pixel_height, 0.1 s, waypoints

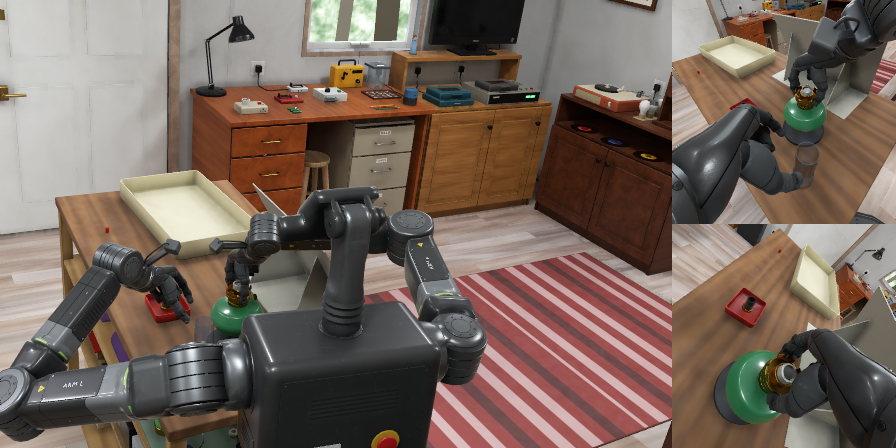R -136 895 1507, 0 100 -1, -43 0 90, 51, tips 15 14 124, 24 80 125, 6 81 125, -10 43 56, -22 42 51. L -229 857 1355, 54 84 4, 6 1 -100, 39, tips 16 -10 124, 15 -83 125, 6 -43 74, -10 -40 66, -22 -39 60. Base. Camera 1049, 4 42 91, 99 -10 0

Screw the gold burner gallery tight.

R237289154500569500485t500515498i499492499m500492498r500500500l501499501 L186306192500500499499t500500500i500500500m500500500r500500498l500500500 B500500500
